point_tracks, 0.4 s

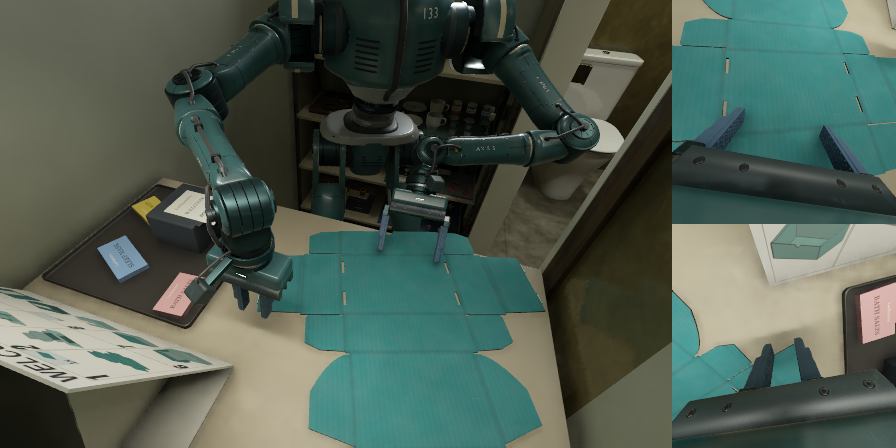R -130 131 549, -10 73 68, -94 -29 17, 30. L 152 55 711, -20 98 -2, -97 -20 16, 105. Base. Camera 529, 4 -74 -67
0: (248.5, 254.9, 0.467)
1: (268.0, 309.3, 0.545)
2: (240.3, 299.2, 0.553)
10: (419.2, 193.1, 0.713)
11: (378.1, 243.2, 0.721)
12: (438.2, 255.8, 0.701)
base: (0.000, 0.000, 0.000)

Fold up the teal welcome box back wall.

0: (248.7, 262.5, 0.479)
1: (267.7, 314.8, 0.556)
2: (240.7, 304.6, 0.565)
10: (434.2, 192.7, 0.729)
11: (388.8, 236.7, 0.753)
12: (445.6, 255.5, 0.717)
